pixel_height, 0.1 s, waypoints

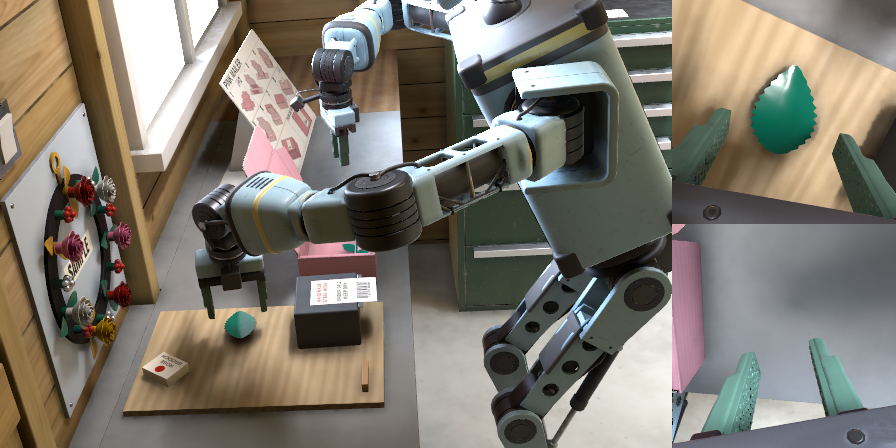R -54 799 1757, 0 100 0, -29 0 96, 40. L -244 852 1268, -2 99 14, 99 1 13, 80. Base. Camera 920, -4 48 87, 100 8 0

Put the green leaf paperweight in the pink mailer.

R340155121 L239320035500501500500 B500500500
